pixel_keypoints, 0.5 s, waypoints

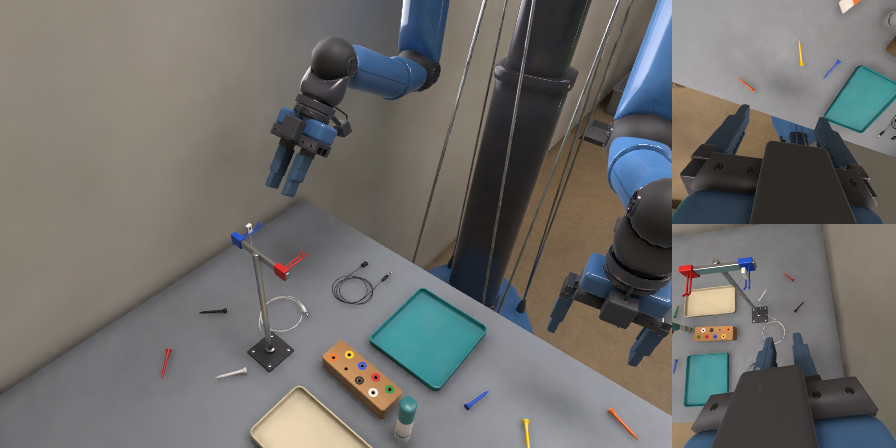R -93 -67 813, -40 90 16, -79 -43 44, 26. L 357 155 654, 0 75 66, -86 -34 38, 94. Camera 728, 0 -75 -66

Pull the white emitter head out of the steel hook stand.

R483360463448458414429440420 L814590482732652485823706483
